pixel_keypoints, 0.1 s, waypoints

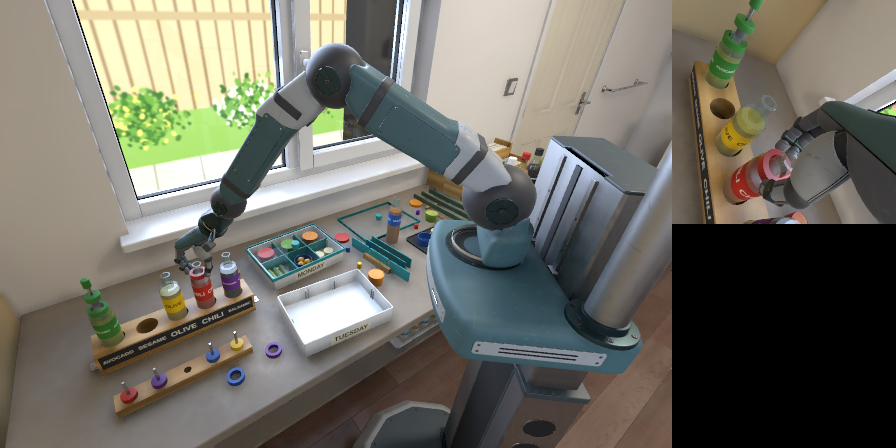R -351 118 869, -2 85 53, -97 -15 21, 38, tips 15 21 124, 21 73 125, 4 73 125. Base. Camera 1518, 2 -85 -53

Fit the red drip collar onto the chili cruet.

R351499491374564489348557493t500491500i500509500m500508500 B500500500
